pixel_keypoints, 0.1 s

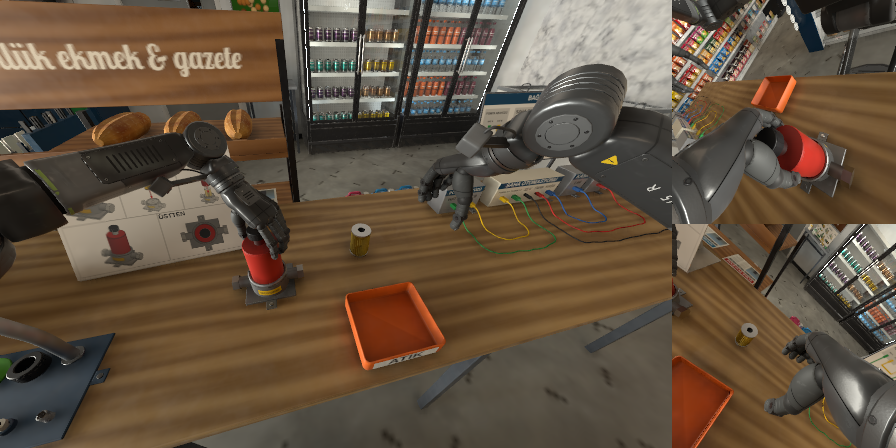R 201 -30 437, -2 77 64, -31 -61 73, 77, tips 15 1 124, 21 93 125, 4 93 125, -12 94 122, -27 95 107. L -167 48 495, -3 77 64, -90 -31 32, 68, tips 13 -7 125, 21 -90 125, 3 -90 125, -12 -86 122, -28 -88 109. Base. Camera 498, 2 -77 -64

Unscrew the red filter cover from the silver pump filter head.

R625384498618496503588457494i500500500r500500500l500500501 L411464492407532463441531527t504470496i499520499m501509500r500501500l500501500 B500500500
